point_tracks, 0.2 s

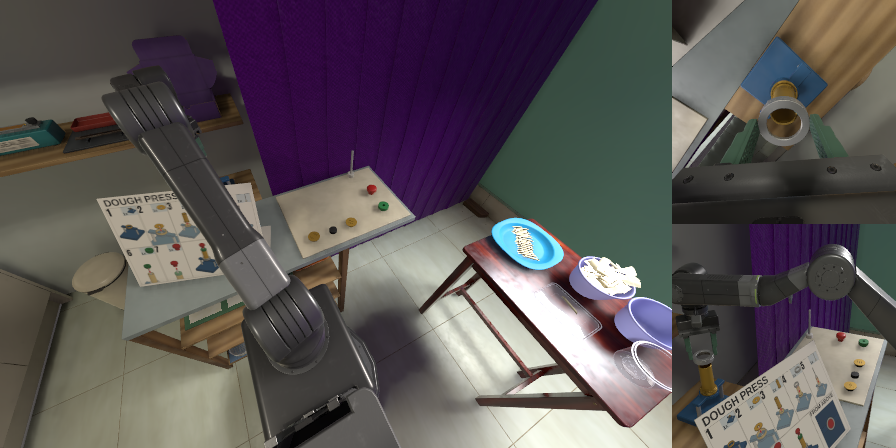R -513 -263 815, 0 62 79, -94 -27 21, 59. Base. Camera 715, 0 -62 -79
0: (175.5, 118.0, 0.721)
1: (202.8, 152.8, 0.807)
2: (185.2, 148.4, 0.823)
base: (0.000, 0.000, 0.000)

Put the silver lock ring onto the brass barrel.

0: (176.5, 119.8, 0.725)
1: (202.5, 153.9, 0.812)
2: (187.1, 150.1, 0.827)
